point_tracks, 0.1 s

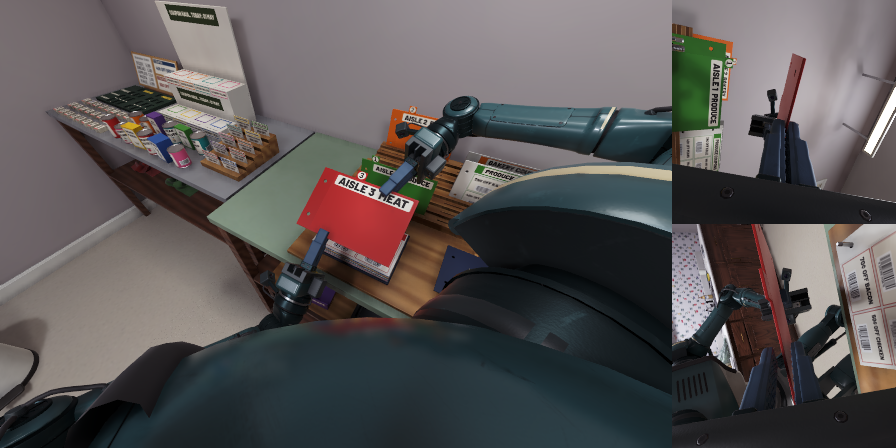R 101 -64 455, -71 71 0, 25 26 93, 16. L -26 24 466, 42 -90 12, -24 -24 -94, 2. Base. Head -35 49. Camera 515, 0 -66 -75
0: (428.6, 148.0, 0.455)
1: (385.7, 187.1, 0.438)
2: (386.4, 194.1, 0.471)
10: (296.1, 289.9, 0.451)
11: (320.7, 233.9, 0.456)
12: (323.8, 235.9, 0.476)
base: (0.000, 0.000, 0.000)
head: (-0.619, 0.852)

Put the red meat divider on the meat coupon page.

0: (430.6, 143.6, 0.456)
1: (387.8, 182.4, 0.439)
2: (388.4, 189.7, 0.472)
10: (296.1, 289.9, 0.451)
11: (320.8, 233.8, 0.456)
12: (323.7, 235.8, 0.475)
